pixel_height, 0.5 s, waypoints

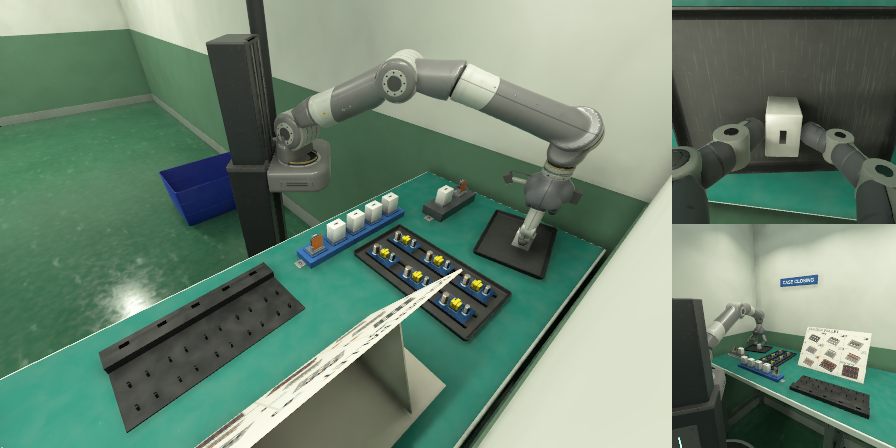R 511 513 636, 2 100 3, 64 -4 77, 30, tips 0 -29 175, 30 125 156, 0 24 178, -30 124 157. Base. Camera 564, 0 61 80, 100 0 0

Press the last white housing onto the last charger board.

R527231052500500500479t500523492i500492507m500465484r500493506 B500500500
